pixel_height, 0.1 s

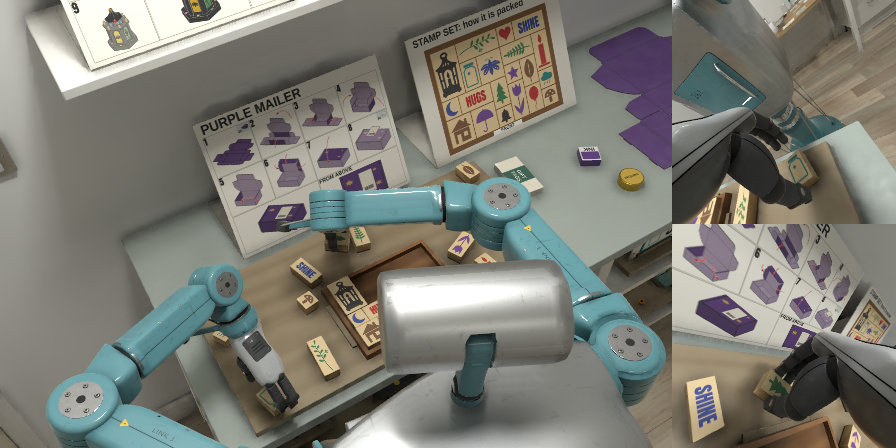R -53 1085 901, 0 100 0, 16 0 99, 27, tips 15 23 125, 21 64 126, 4 65 126. L -173 1109 582, -1 100 -1, -72 0 69, 66, tips 16 -6 125, 21 -87 125, 4 -87 126. Base. Camera 1182, -4 76 65, 100 5 0

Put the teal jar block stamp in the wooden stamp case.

R347241098500460500485t501512498i500492498m500496499 L266390072500500500499t500499500i500500500m500500500
